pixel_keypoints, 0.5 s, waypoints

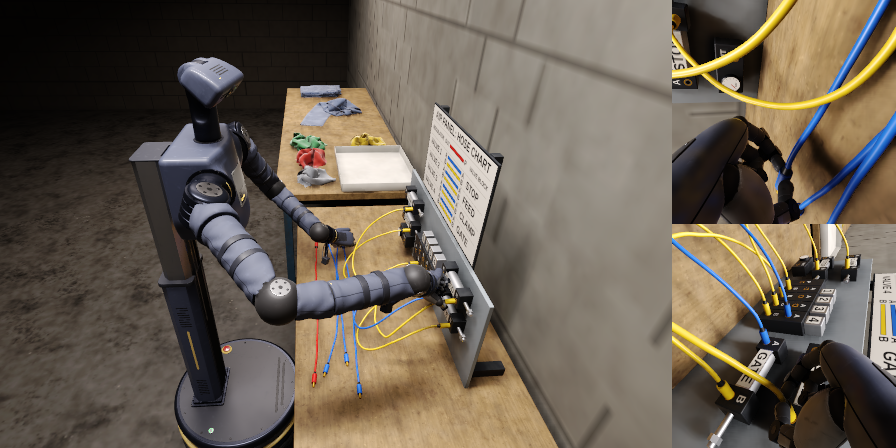R 293 213 1054, 68 63 37, -7 -45 89, 0, tips 18 36 107, 19 55 109, 7 44 68, -10 40 60, -21 40 55. L 30 91 1628, -7 25 97, -100 4 -8, 3, tips 17 -34 107, 18 -58 109, 6 -45 63, -10 -43 56, -22 -42 50. Base. Camera 989, 1 -84 -54

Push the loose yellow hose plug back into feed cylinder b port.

R586578499614619499611612499t503523484i505477482m500500496r500501496l500501497 L509522500505531500508531500t502488494i502512494m500500500r500500500l501501500 B500500499
